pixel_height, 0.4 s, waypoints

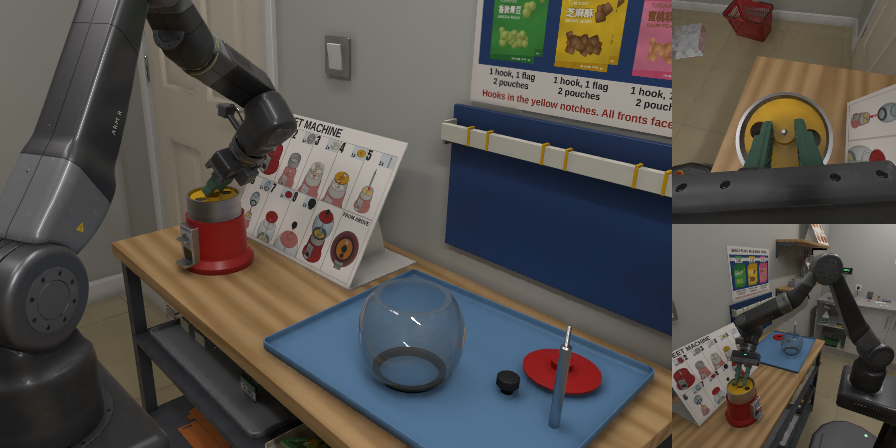R -248 399 1192, -59 70 40, 56 0 83, 23. Base. Camera 560, 0 37 93, 100 0 0

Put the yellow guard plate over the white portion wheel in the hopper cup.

R214191153500500500478 B500500500
